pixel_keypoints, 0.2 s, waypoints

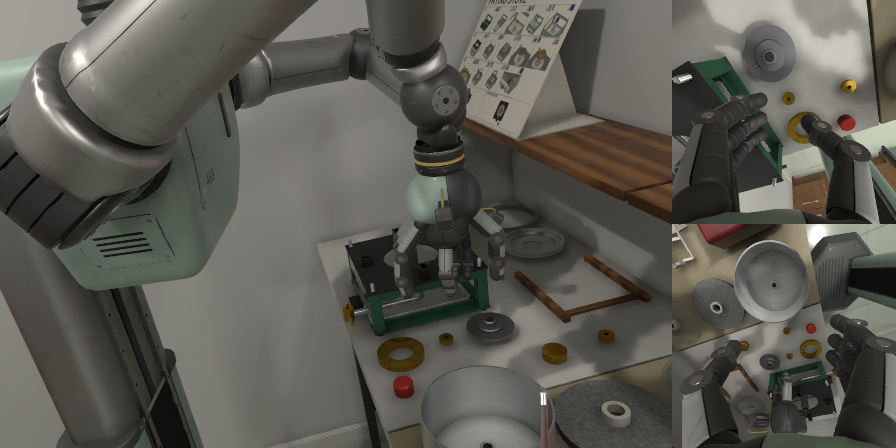R 150 65 706, 17 91 39, -98 12 14, 99, tips 0 -59 145, 23 58 147, 0 58 147, -23 58 147. L 215 102 992, 18 90 39, -33 43 -84, 38, tips 0 29 145, 23 -27 146, 0 -27 147, -23 -26 146. Base. Camera 1448, -17 -91 -38

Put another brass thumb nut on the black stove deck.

R604446499661565499566581500t500500500i500500500m500500500r500500500 L609530454611633458618609453t500500500i500500500m500500500r500500500 B500500500
